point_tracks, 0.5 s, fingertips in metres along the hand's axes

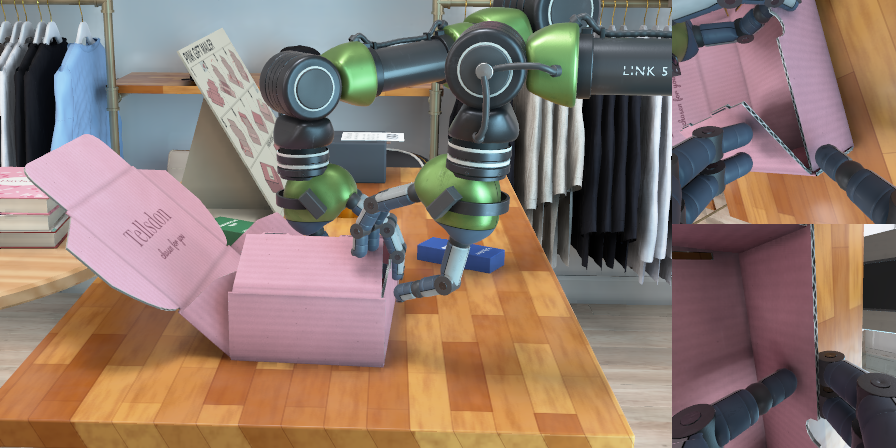R 56 54 1178, 66 74 13, 74 -62 -25, 0, tips 0 0 139, 12 13 148, -12 12 149. L 53 42 1036, -57 59 56, 60 77 -20, 43, tips 0 31 145, 12 -30 146, -12 -29 147. Base. Camera 422, 0 -96 -27
0: (314.1, 193.1, 1.163)
1: (376.4, 275.1, 1.181)
2: (389.4, 264.6, 1.176)
3 thumb: (0.000, 0.000, 0.139)
4 index: (0.012, 0.013, 0.148)
5 middle: (-0.012, 0.012, 0.149)
10: (462.3, 192.4, 0.968)
11: (405.6, 288.7, 1.030)
12: (367.8, 240.3, 1.042)
13 thumb: (0.000, 0.031, 0.145)
14 index: (0.012, -0.030, 0.146)
15 middle: (-0.012, -0.029, 0.147)
base: (0.000, 0.000, 0.000)

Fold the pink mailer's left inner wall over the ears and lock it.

0: (316.0, 197.7, 1.165)
1: (378.9, 278.9, 1.183)
2: (391.7, 268.4, 1.177)
3 thumb: (0.000, 0.011, 0.134)
4 index: (0.012, -0.010, 0.137)
5 middle: (-0.012, -0.014, 0.136)
10: (468.1, 201.0, 0.991)
11: (402.7, 293.9, 1.044)
12: (364.4, 248.1, 1.047)
14 index: (0.012, -0.028, 0.147)
15 middle: (-0.012, -0.030, 0.147)
